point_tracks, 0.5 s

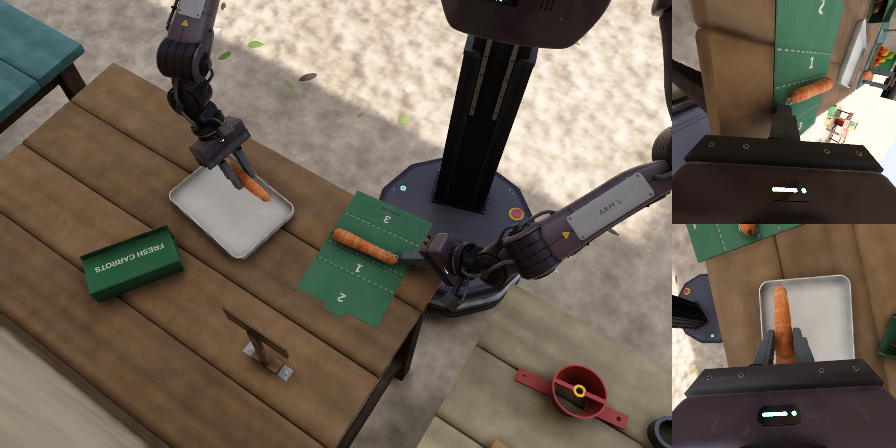R -194 -96 1219, 38 70 60, -67 66 -34, 25. L 148 69 1180, -65 0 76, -58 -65 -50, 0. Base. Camera 1082, -3 -49 -87
0: (213.0, 131.4, 1.147)
1: (249.9, 170.5, 1.227)
2: (234.3, 184.0, 1.211)
10: (456.3, 260.0, 1.090)
11: (405.6, 254.1, 1.175)
12: (410.6, 260.2, 1.185)
base: (0.000, 0.000, 0.000)

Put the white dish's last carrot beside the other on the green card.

0: (260.8, 143.5, 1.110)
1: (296.3, 180.8, 1.192)
2: (283.3, 195.2, 1.176)
10: (456.2, 260.1, 1.094)
11: (406.2, 254.4, 1.180)
12: (411.3, 260.4, 1.190)
